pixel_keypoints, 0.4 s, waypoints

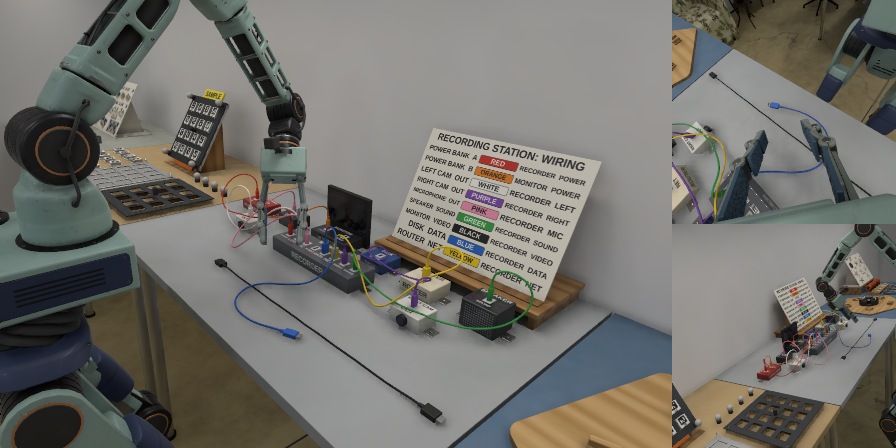R -111 21 967, 0 97 -26, -100 -2 -6, 60. Base. Camera 533, 3 -93 -37

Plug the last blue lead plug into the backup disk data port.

R422470486457541486419551453 B500500500
